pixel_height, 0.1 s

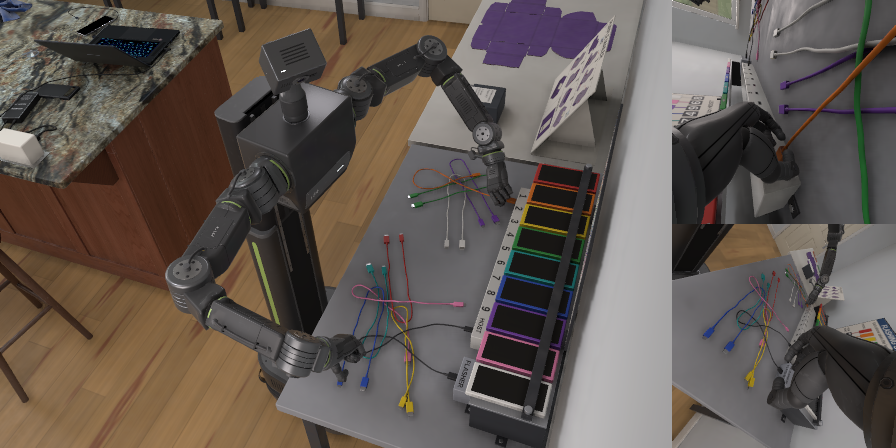R -100 1173 734, 32 94 -14, 39 0 92, 15, tips 14 20 90, 14 59 92, 5 36 63, -8 34 55, -18 33 50. L 342 1351 1366, 51 83 -22, 40 0 92, 8, tips 14 -24 91, 15 -53 92, 6 -37 62, -8 -34 55, -18 -33 50. Base. Camera 1370, -8 71 70, 99 11 0

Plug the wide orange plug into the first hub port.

R351366196500500500499t500500500i500500500m500500499r500500500l501500500 L505200018500500500496t500498500i501505500m500500500r500499500l500500499 B500500500
